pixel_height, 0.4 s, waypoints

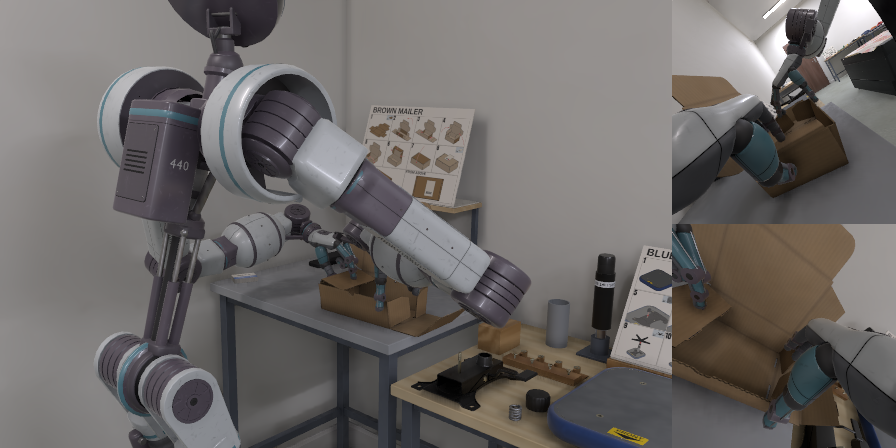R 159 556 1746, 10 99 10, 70 -14 70, 111, tips 21 -10 153, 30 128 154, 5 115 154. L 25 562 1933, 38 86 -33, -66 50 56, 28, tips 21 -24 153, 22 -91 154, 9 -54 93. Base. Camera 637, 0 21 98, 100 0 0

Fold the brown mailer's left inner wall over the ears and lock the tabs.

R396296077500500501471t500525504i499483504m501491500 L344277075500500500499t500500500i500500501m500500500 B500500500
